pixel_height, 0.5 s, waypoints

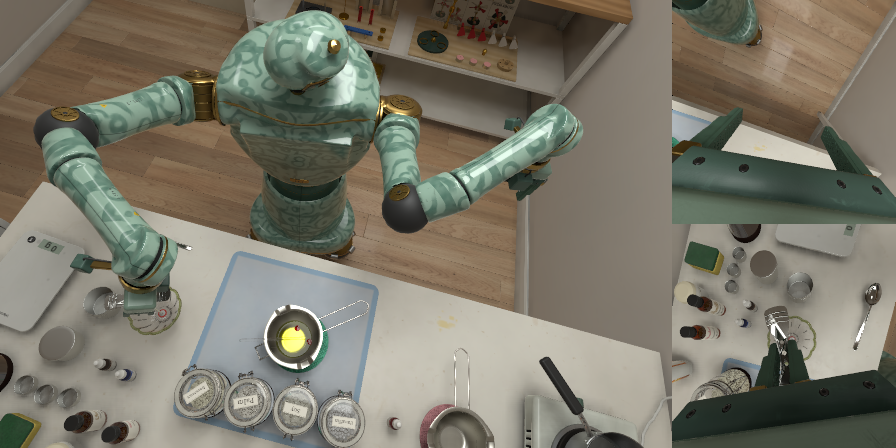R -326 720 178, -40 91 -8, -20 0 98, 13. L 427 673 430, 0 100 0, 100 0 -8, 110. Base. Camera 913, 8 89 44, 100 -9 0

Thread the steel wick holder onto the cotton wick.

R134296178500500500498 L494191240500500500500 B500500500
